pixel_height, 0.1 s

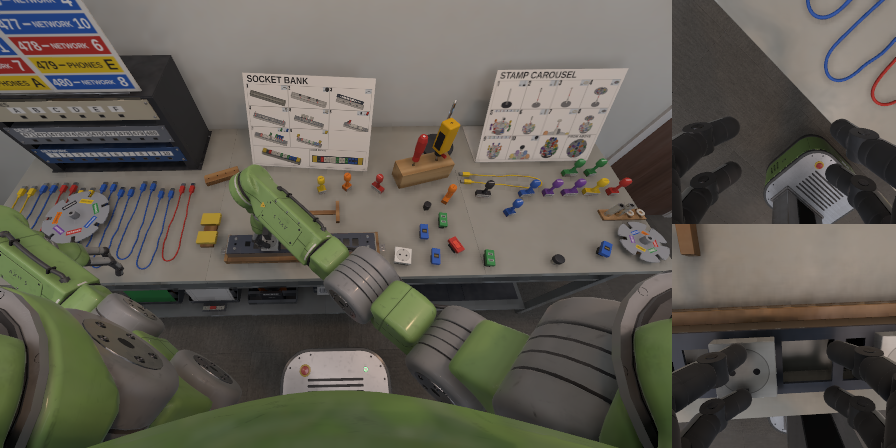R -163 727 362, 5 100 1, 100 -5 1, 56, tips 18 -33 146, 18 38 147, -18 38 146, -18 -33 145. L -588 673 226, 0 100 1, 70 -1 72, 63, tips 19 40 146, 18 -39 147, -18 -40 146, -18 40 147. Base. Camera 799, 0 87 49, 100 0 0

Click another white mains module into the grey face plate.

R281240066499501495491t500503501i500491500m500492501r500503502 L105275127500506500501t500500500i500500500m500500500r500500501 B500500500
